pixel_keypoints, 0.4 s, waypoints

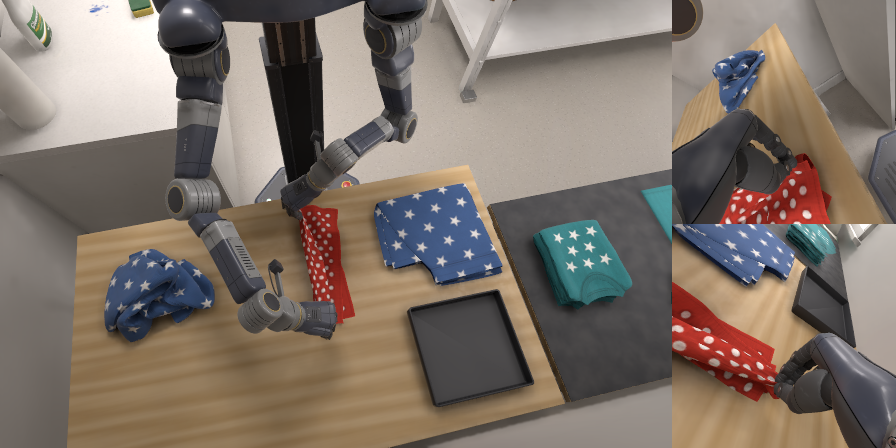R -39 232 973, -1 40 91, 100 -7 5, 0, tips 15 44 123, 18 56 125, 5 50 124, -13 48 122, -28 50 109. L -107 -52 1096, -1 41 91, 95 -28 14, 0, tips 13 -43 122, 21 -43 123, 8 -53 126, -13 -48 122, -27 -49 110. Base. Camera 1852, 1 -40 -92

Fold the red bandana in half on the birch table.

R470632524469646521476645521t506536478i502480491m500491495r500500500l500500500 L447450521456477520446481519t508468481i497518490m497513493r500501500l500500500 B500501500
